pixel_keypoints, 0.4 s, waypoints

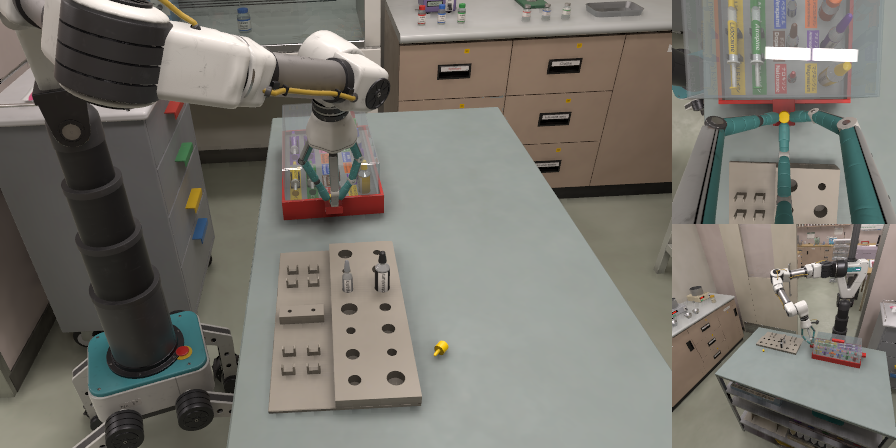R -5 -48 1069, 2 65 76, 90 32 -29, 9, tips 0 -14 199, 13 7 200, -5 3 198. Base. Camera 629, -4 -82 -57

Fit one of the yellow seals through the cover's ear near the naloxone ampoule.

R495380497488449497505459495t500497500i502502500m497502500 B500500500
